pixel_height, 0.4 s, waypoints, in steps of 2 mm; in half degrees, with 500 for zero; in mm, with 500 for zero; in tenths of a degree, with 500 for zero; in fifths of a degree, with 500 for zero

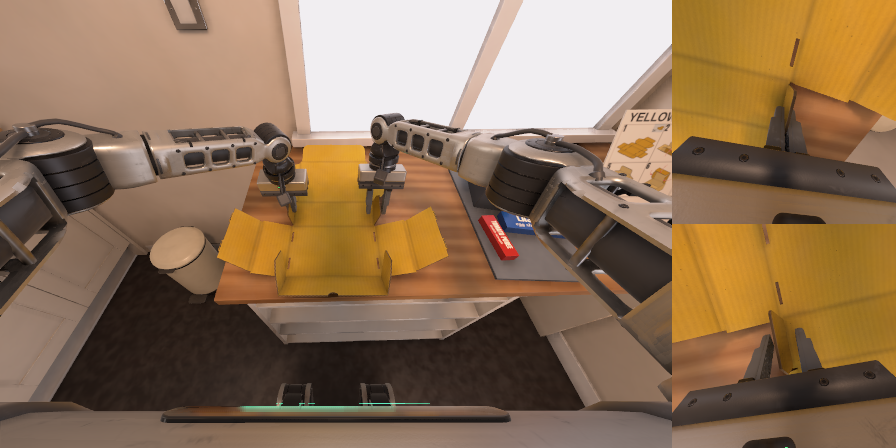R 110 460 413, -2 97 -26, -100 -2 0, 30. L -122 458 417, 2 100 9, -100 2 0, 2. Base. Head 0 52. Camera 1307, 0 79 62, 100 0 0

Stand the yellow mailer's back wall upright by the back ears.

R376210428490500499497 L290209427533500501498
